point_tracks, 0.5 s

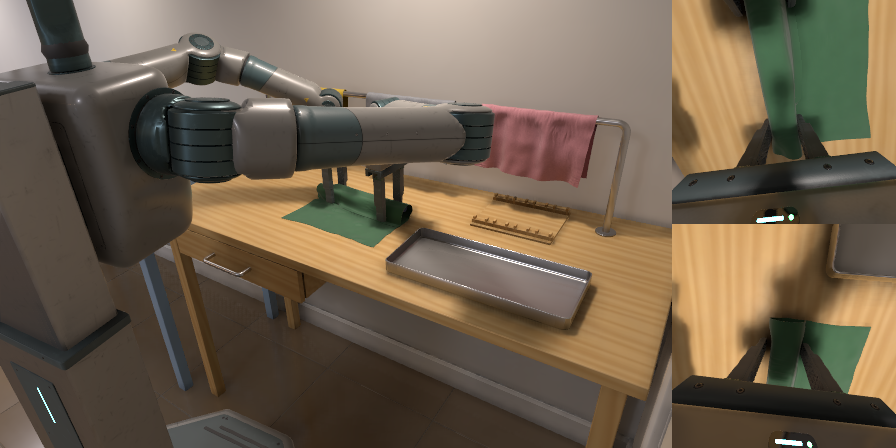R 141 -34 1293, 8 87 48, -65 41 -64, 64. L 2 -83 1402, 8 88 48, -66 41 -64, 44. Base. Camera 1419, -8 -87 -48
0: (387.5, 167.3, 1.235)
1: (398.0, 203.7, 1.319)
2: (379.2, 216.3, 1.266)
10: (332.2, 153.9, 1.345)
11: (328.1, 198.0, 1.382)
12: (342.9, 189.7, 1.422)
base: (0.000, 0.000, 0.000)

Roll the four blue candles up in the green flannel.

0: (386.9, 152.9, 1.216)
1: (397.6, 190.7, 1.301)
2: (378.6, 203.0, 1.247)
10: (332.2, 154.0, 1.345)
11: (328.5, 197.9, 1.383)
12: (342.7, 189.9, 1.422)
